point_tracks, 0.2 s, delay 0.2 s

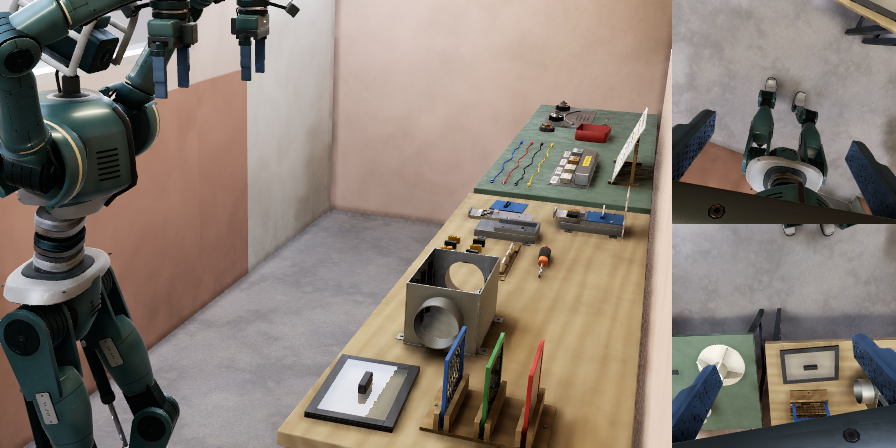R -295 -250 1576, -2 95 32, 16 -31 94, 110. L -179 -332 1891, -2 95 31, -16 31 -94, 110. Base. Camera 870, 3 -95 -31
0: (169.4, 17.2, 1.538)
1: (159.4, 91.0, 1.515)
2: (183.3, 79.6, 1.637)
10: (252.0, 13.4, 1.853)
11: (244.8, 74.4, 1.830)
12: (259.4, 65.9, 1.952)
base: (0.000, 0.000, 0.000)

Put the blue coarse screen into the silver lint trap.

0: (169.8, 17.3, 1.538)
1: (159.7, 91.0, 1.515)
2: (183.6, 79.6, 1.637)
10: (252.3, 13.3, 1.853)
11: (245.0, 74.3, 1.830)
12: (259.7, 65.8, 1.952)
base: (0.047, 0.003, 0.023)
